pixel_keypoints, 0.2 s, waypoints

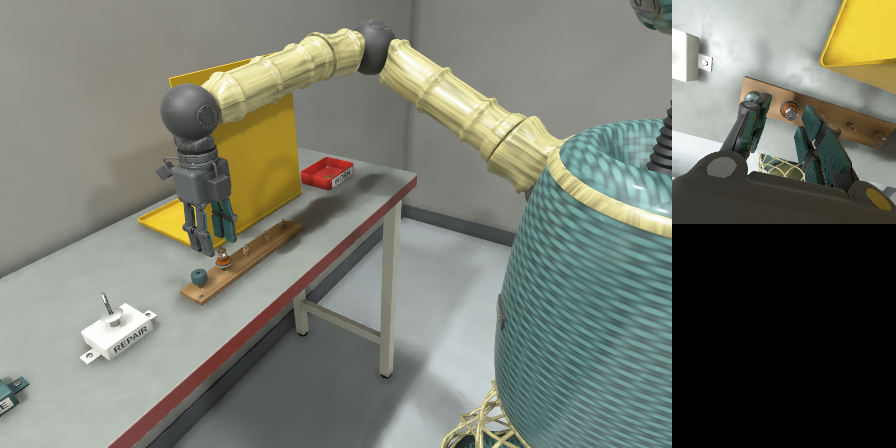R -226 24 764, 0 86 52, 54 -43 72, 42. Base. Camera 502, -4 -85 -52

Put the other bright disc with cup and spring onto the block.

R372447525371543525396519523 B500500500
